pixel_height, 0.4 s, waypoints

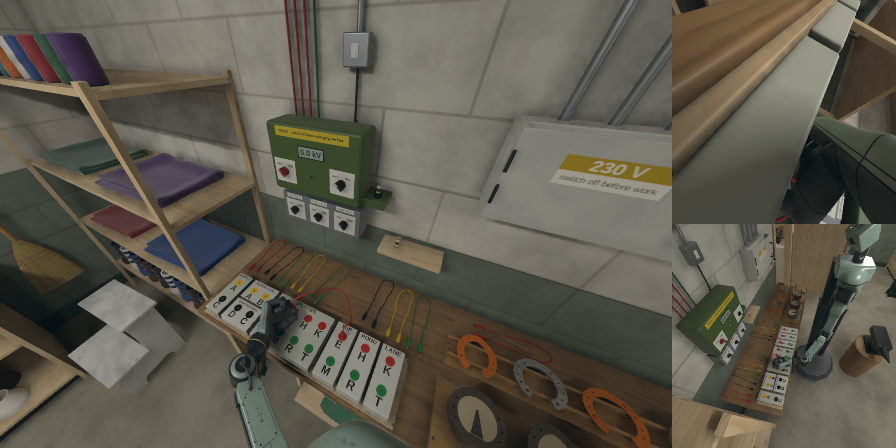R -154 758 472, 79 15 60, -61 1 80, 0, tips 23 43 129, 25 67 132, 8 54 76, -14 51 68. Base. Head -62 38. Camera 839, 0 62 79, 100 0 0

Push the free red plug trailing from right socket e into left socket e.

R294305079499500500501t504527482i506473478m500500499r500500500 B500500500
